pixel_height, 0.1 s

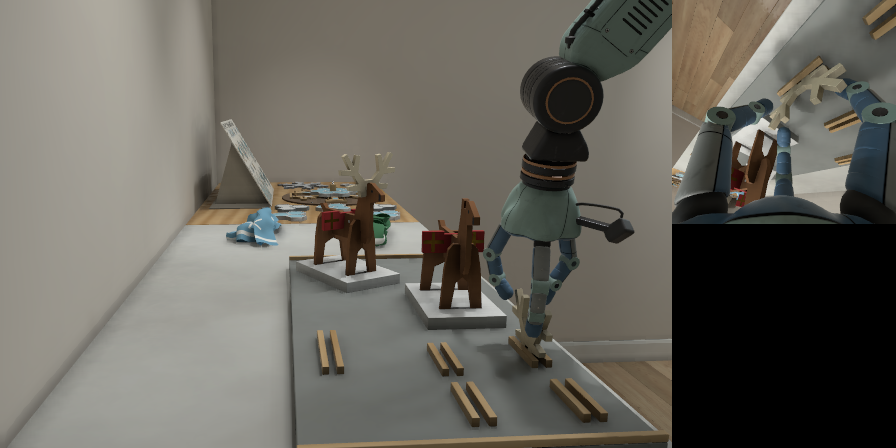R 240 234 761, -2 98 21, -94 5 -32, 64, tips 0 -23 147, 59 34 147, -24 14 146. Camera 322, 0 19 98, 100 0 0

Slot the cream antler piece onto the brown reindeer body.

R528304076500500500499t500500500i500500500m499499500
